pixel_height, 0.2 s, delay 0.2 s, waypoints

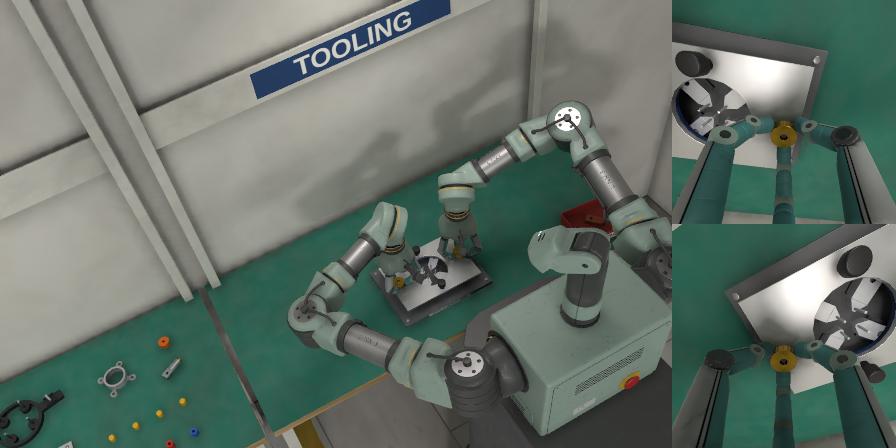R 80 1478 1106, 0 100 0, -88 0 48, 28, tips 0 -22 146, 18 11 147, -19 10 147. L -77 1478 1028, 0 100 1, -41 1 -91, 27, tips 0 21 148, 19 -11 147, -19 -11 147. Base. Camera 1535, -12 76 64, 99 16 0

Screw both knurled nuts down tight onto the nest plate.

R458250057500481500482t500509497i488492494m514494494 L398281057500481500482t500488495i486508493m513508493 B500500500
